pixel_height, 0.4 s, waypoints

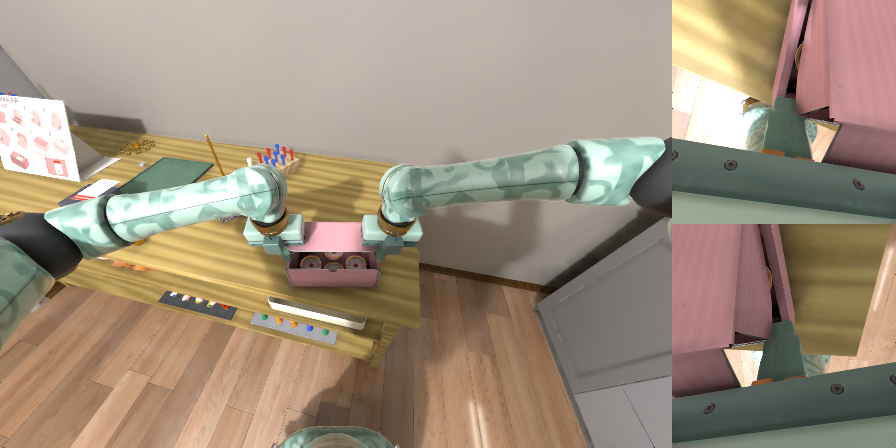R 103 431 313, -6 99 10, 100 6 2, 0. L -116 431 315, 5 99 11, 100 -5 -1, 0. Base. Head 0 46. Camera 549, 0 72 69, 100 0 0

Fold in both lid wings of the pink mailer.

R379257111500500500500 L286257111500500500500 B500500500 E500500
